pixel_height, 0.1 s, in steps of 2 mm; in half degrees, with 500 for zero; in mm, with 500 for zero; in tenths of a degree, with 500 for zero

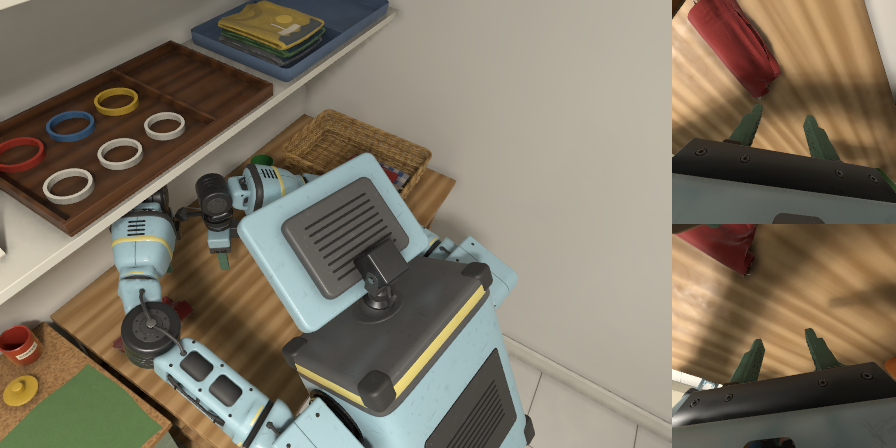R -214 913 706, 1 100 -1, -13 1 99, 58. L -348 913 691, 0 100 0, -15 0 99, 58. Base. Camera 1867, 5 74 67, 100 -7 0

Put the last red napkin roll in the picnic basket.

R224254477 L168256477 B496529537
